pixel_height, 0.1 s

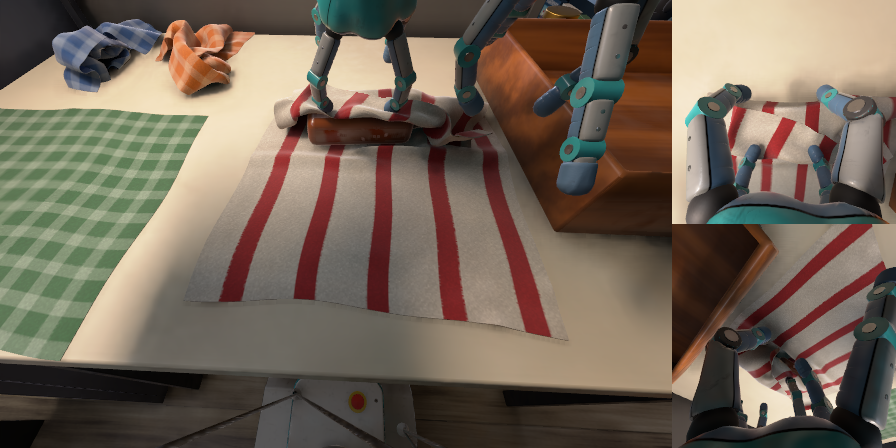R 140 115 203, 1 100 5, -100 1 5, 41, tips 0 -27 123, 96 0 108, 0 27 123, -92 0 112. L 26 150 313, 2 94 33, 73 -24 64, 87, tips 0 51 124, 51 0 123, 0 -49 123, -51 0 123. Base. Head 3 54. Camera 212, 0 81 58, 100 0 0

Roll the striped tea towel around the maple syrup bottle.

R511099097500500500501t500500500i500500500m500500500r496500496 L356084054500500500512i500500500m500488499r495500500 B500500500
